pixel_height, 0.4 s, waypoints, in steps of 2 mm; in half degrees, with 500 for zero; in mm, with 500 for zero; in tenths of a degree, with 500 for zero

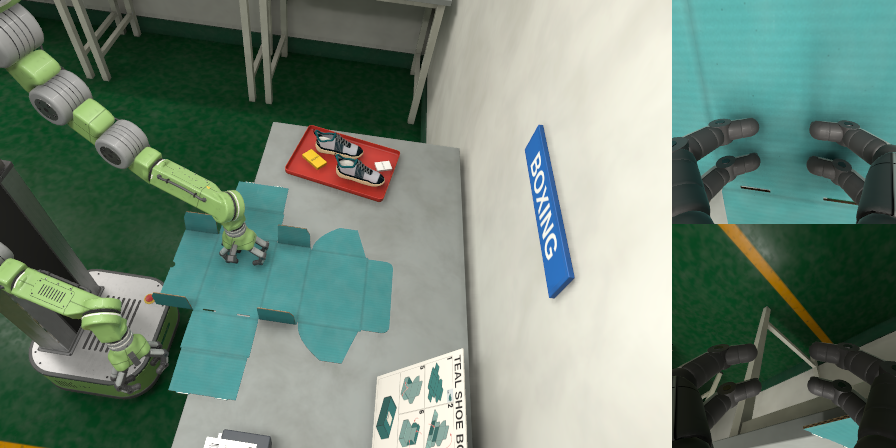R -406 1245 394, 23 94 -26, 72 1 69, 44, tips 18 -30 130, 18 30 131, -18 30 131, -18 -30 130. L -183 1213 746, 13 99 -2, -98 13 13, 42, tips 18 29 128, 18 -30 131, -18 -30 130, -18 30 128. Base. Camera 2014, 6 80 59, 100 -7 0

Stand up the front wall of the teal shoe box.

R157385359482513483499t500500500i500501500m500501500r500499501 L247260394500500499502t500502505i500499500m500500500r500501505 B500500500
